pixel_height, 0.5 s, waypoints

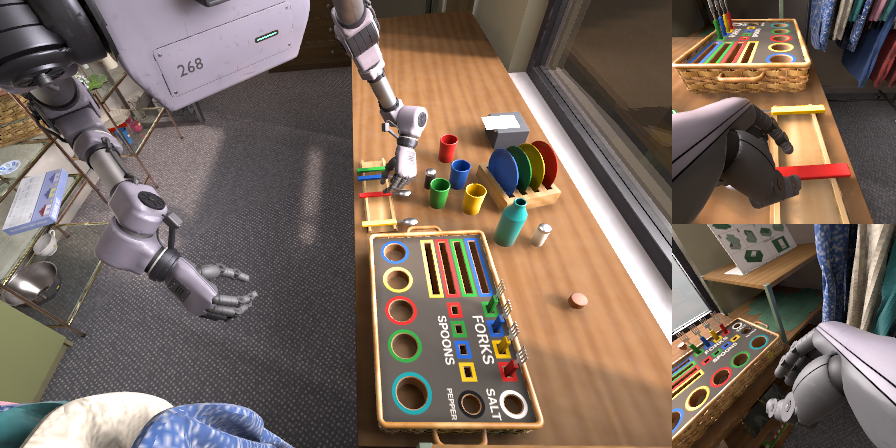R -230 578 336, 62 69 38, 40 14 -91, 26, tips 15 26 125, 22 67 125, 5 67 125, -13 68 122, -33 68 109. L 87 796 813, -54 84 -6, -26 -10 96, 14, tips 15 -26 124, 22 -67 125, 5 -44 74, -11 -40 66, -27 -38 59. Base. Camera 851, -7 77 64, 100 9 0

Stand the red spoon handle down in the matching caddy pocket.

R245287273500500500499t500500500i500500500m500500500r500500500l500500500 L385191030501500500499t500500500i500501500m500500499r500500500l500500500 B500500500
